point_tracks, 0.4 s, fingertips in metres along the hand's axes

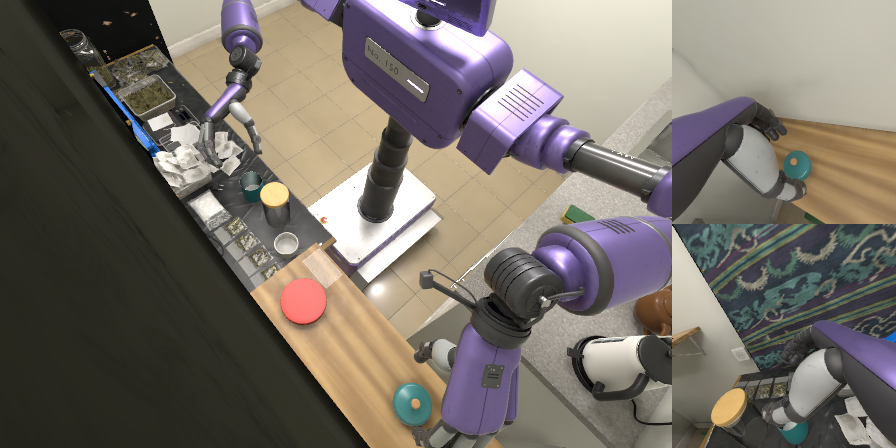R -346 -243 1280, 32 92 20, -87 38 -33, 118, tips 26 10 218, 37 154 219, 7 154 219, -22 155 213, -48 158 190. L 180 349 748, -24 44 87, 7 -88 46, 120, tips 27 -9 218, 37 -154 219, 7 -155 219, -22 -156 213, -48 -159 190. Camera 1290, 6 -45 -89
0: (223.2, 120.2, 1.256)
1: (254.8, 147.7, 1.303)
2: (217.3, 160.0, 1.258)
3 thumb: (0.026, 0.010, 0.218)
4 index: (0.037, 0.154, 0.219)
5 middle: (0.007, 0.154, 0.219)
6 ring: (-0.022, 0.155, 0.213)
7 little: (-0.048, 0.158, 0.190)
10: (453.4, 390.8, 0.644)
11: (421.5, 357.1, 0.780)
12: (424.6, 432.1, 0.715)
13 thumb: (0.027, -0.009, 0.218)
14 index: (0.037, -0.154, 0.219)
15 middle: (0.007, -0.155, 0.219)
16 ring: (-0.022, -0.156, 0.213)
17 little: (-0.048, -0.159, 0.190)

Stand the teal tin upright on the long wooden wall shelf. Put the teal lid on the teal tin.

0: (225.0, 121.9, 1.272)
1: (256.2, 148.9, 1.319)
2: (219.1, 161.2, 1.274)
3 thumb: (0.027, 0.010, 0.218)
7 little: (-0.049, 0.158, 0.190)
10: (450.8, 393.0, 0.647)
11: (422.3, 359.4, 0.784)
12: (423.7, 434.1, 0.719)
14 index: (0.037, -0.155, 0.219)
17 little: (-0.048, -0.160, 0.190)
